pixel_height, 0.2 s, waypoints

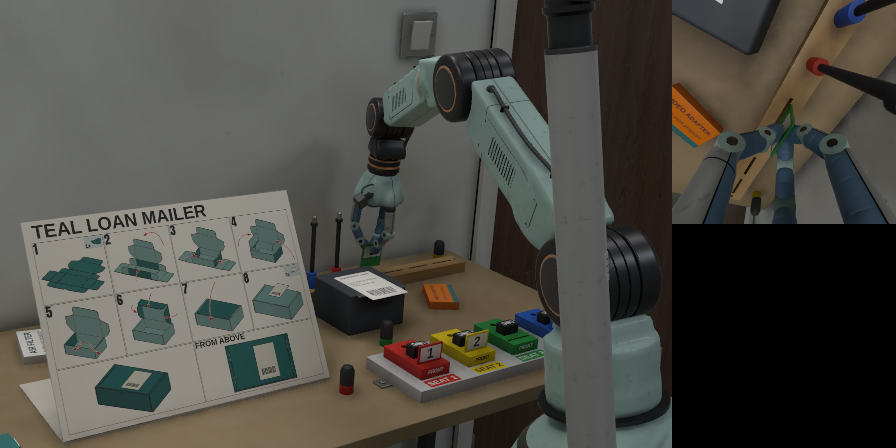R 101 616 1835, -7 100 7, -56 -10 82, 0, tips 0 -9 147, 5 4 146, -6 5 146. Base. Camera 702, 2 30 95, 100 -5 0

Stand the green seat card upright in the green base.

R382239106500500500509t500517490i482488486m518488487
